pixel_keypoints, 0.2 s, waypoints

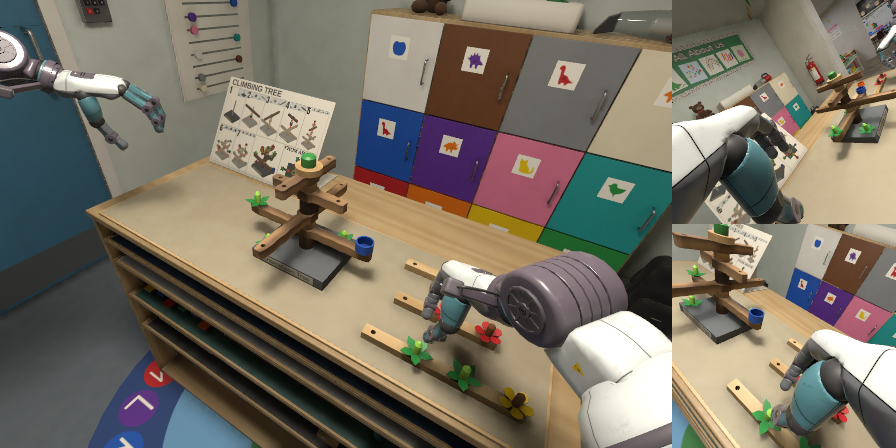R 160 165 570, -30 74 60, 17 -58 80, 12, tips 22 35 153, 23 81 155, 8 54 93. L -460 -213 789, 34 67 66, -88 47 -2, 74, tips 22 -11 153, 34 -105 155, 9 -105 155. Base. Camera 572, 7 -80 -59

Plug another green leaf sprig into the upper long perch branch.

R636583494597666488595639496t500500500i500501500m500500500 L262291501286377501321349501t500500500i500500500m500500500 B500500500
